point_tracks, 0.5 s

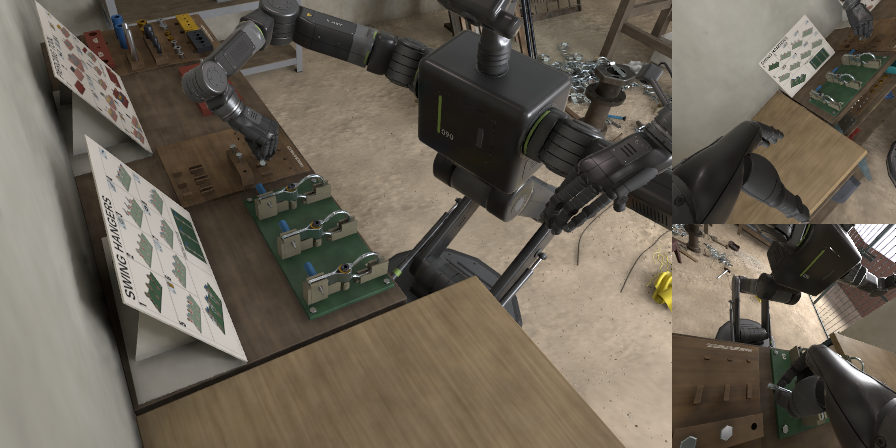R -166 -158 1249, -2 69 73, 100 7 -3, 0, tips 15 39 124, 16 55 125, 7 45 63, -10 43 56, -22 42 51. L 370 -20 806, -2 70 71, 98 -14 16, 96, tips 15 12 123, 21 -106 124, 4 -106 125, -13 -107 122, -28 -104 102. Base. Camera 861, 2 -71 -71
0: (258.8, 111.3, 1.162)
1: (258.6, 154.4, 1.249)
2: (267.2, 155.0, 1.249)
3: (0.015, 0.039, 0.124)
4: (0.016, 0.055, 0.125)
5: (0.007, 0.045, 0.063)
6: (-0.010, 0.043, 0.056)
7: (-0.022, 0.042, 0.051)
10: (614.8, 144.3, 0.721)
11: (618.4, 204.2, 0.816)
12: (548.2, 214.8, 0.796)
13: (0.015, 0.012, 0.123)
14: (0.021, -0.106, 0.124)
15: (0.004, -0.106, 0.125)
16: (-0.013, -0.107, 0.122)
17: (-0.028, -0.104, 0.102)
base: (0.000, 0.000, 0.000)

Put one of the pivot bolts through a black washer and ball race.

0: (235.6, 93.0, 1.174)
1: (240.2, 134.4, 1.268)
2: (247.4, 136.8, 1.262)
3: (0.017, 0.055, 0.118)
4: (0.019, 0.040, 0.119)
6: (-0.010, 0.044, 0.055)
10: (614.1, 144.4, 0.721)
11: (617.8, 204.3, 0.816)
12: (547.6, 214.9, 0.797)
